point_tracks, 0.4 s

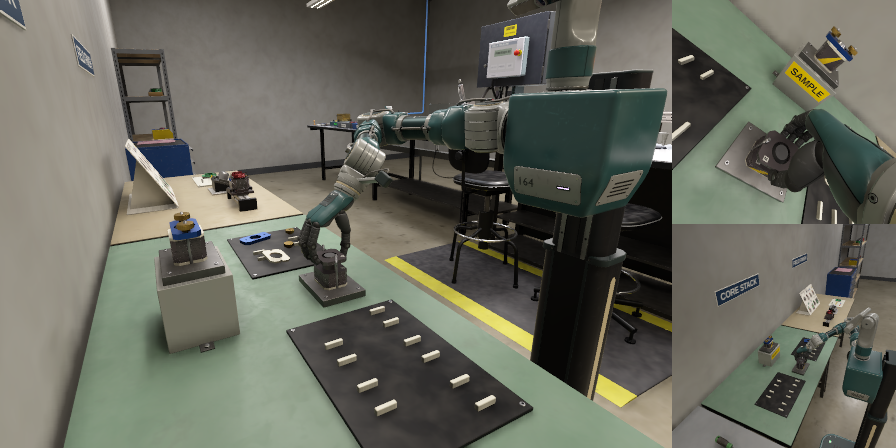R -16 68 820, 4 95 29, -88 17 -43, 51, tips 14 12 124, 21 78 125, 4 78 125, -12 78 121, -27 74 110. Base. Camera 390, -3 -95 -31
0: (325.3, 200.4, 0.785)
1: (342.2, 250.7, 0.836)
2: (312.9, 257.5, 0.805)
3: (0.014, 0.012, 0.124)
4: (0.021, 0.078, 0.125)
5: (0.004, 0.078, 0.125)
6: (-0.012, 0.078, 0.121)
7: (-0.027, 0.074, 0.110)
base: (0.000, 0.000, 0.000)

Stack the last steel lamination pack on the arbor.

0: (325.9, 208.2, 0.791)
1: (339.7, 258.4, 0.839)
2: (316.8, 263.9, 0.814)
3: (0.015, 0.027, 0.122)
4: (0.021, 0.070, 0.124)
5: (0.004, 0.073, 0.124)
6: (-0.012, 0.076, 0.121)
